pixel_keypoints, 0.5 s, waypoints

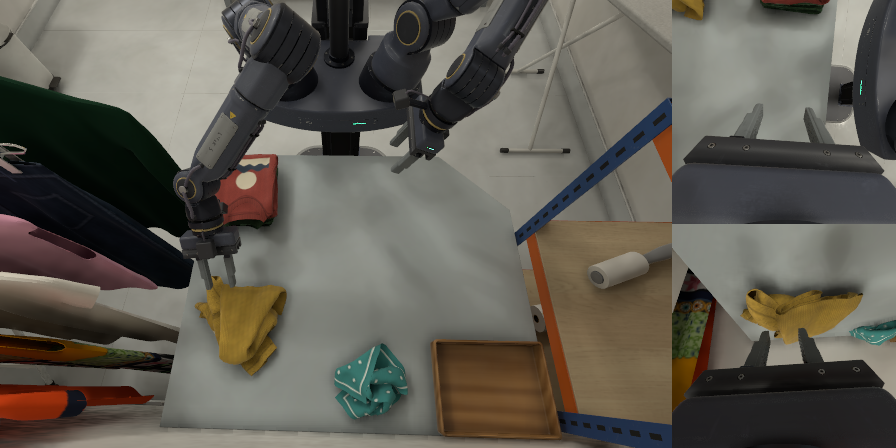R -255 128 760, 9 94 34, 99 -10 2, 40. L 131 -149 737, -40 37 84, 3 -91 42, 59. Base. Camera 817, -2 -42 -91

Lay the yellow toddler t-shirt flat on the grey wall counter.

R378529537376602534402598535 L595343500 B500500500
